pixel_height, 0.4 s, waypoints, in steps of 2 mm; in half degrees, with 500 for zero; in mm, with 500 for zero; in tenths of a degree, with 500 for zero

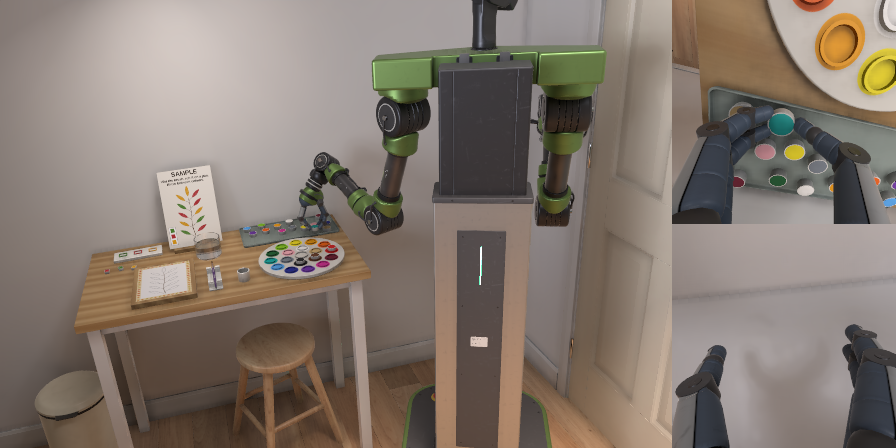R 703 590 2180, 20 13 97, 3 -99 12, 126, tips 0 -75 146, 12 74 147, -12 74 147. L -148 909 2088, 0 100 0, -92 0 -39, 21, tips 0 18 144, 12 -20 146, -12 -20 146. Base. Camera 1746, -3 40 92, 100 7 0

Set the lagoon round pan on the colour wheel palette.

R542118578t500500500i500500500m500500500 L299227431500500500485t500489496i500509497m500510497 B500500500
